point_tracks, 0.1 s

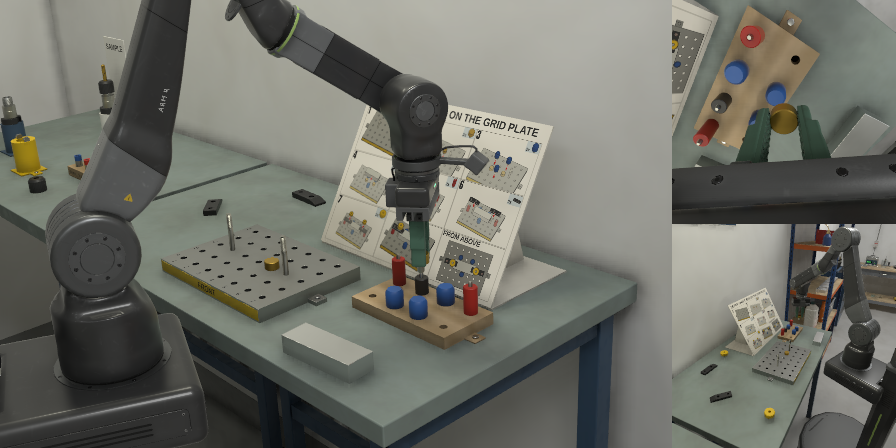R 124 43 1382, 7 93 37, -23 37 -90, 25. Camera 1547, -7 -93 -37
0: (416.4, 175.2, 1.338)
1: (421.7, 246.6, 1.402)
2: (417.2, 258.8, 1.361)

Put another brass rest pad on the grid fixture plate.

0: (390.0, 158.8, 1.364)
1: (394.7, 232.6, 1.417)
2: (392.4, 237.8, 1.399)
